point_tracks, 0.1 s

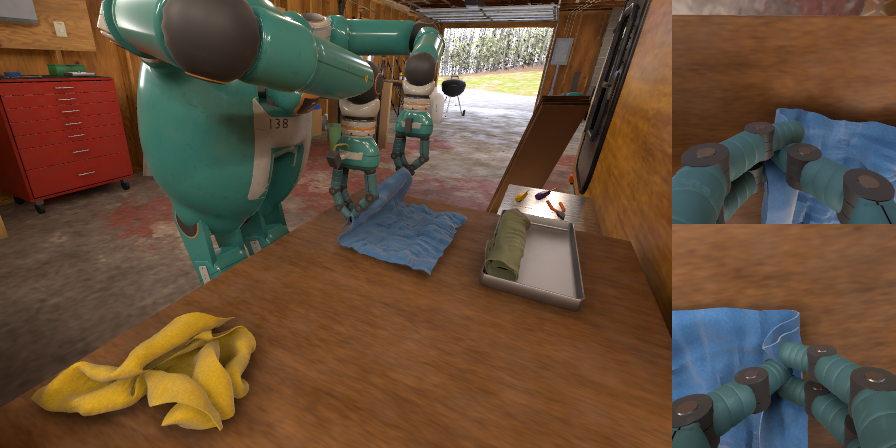R 33 -26 705, -4 91 42, -84 -26 47, 0, tips 0 -6 145, 12 4 146, -12 2 145. L 181 -131 897, -3 91 40, 85 24 -48, 0, tips 0 -2 143, 12 4 143, -12 -3 146. Base. Camera 1138, 3 -91 -41
0: (355.7, 148.8, 0.655)
1: (356.2, 210.9, 0.700)
2: (347.4, 208.5, 0.710)
3: (0.000, -0.006, 0.145)
4: (0.012, 0.004, 0.146)
5: (-0.012, 0.002, 0.145)
10: (413.5, 120.9, 0.848)
11: (411.4, 171.2, 0.892)
12: (403.8, 169.8, 0.902)
13: (0.000, -0.002, 0.143)
14: (0.012, 0.004, 0.143)
15: (-0.012, -0.003, 0.146)
base: (0.000, 0.000, 0.000)

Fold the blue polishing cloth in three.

0: (360.9, 152.4, 0.652)
1: (361.0, 214.7, 0.697)
2: (352.1, 212.2, 0.707)
3: (0.000, 0.022, 0.127)
4: (0.012, -0.017, 0.134)
5: (-0.012, -0.018, 0.134)
10: (419.9, 124.8, 0.843)
11: (417.6, 175.2, 0.886)
12: (410.0, 173.8, 0.896)
13: (0.000, -0.024, 0.127)
14: (0.012, 0.019, 0.134)
15: (-0.012, 0.019, 0.133)
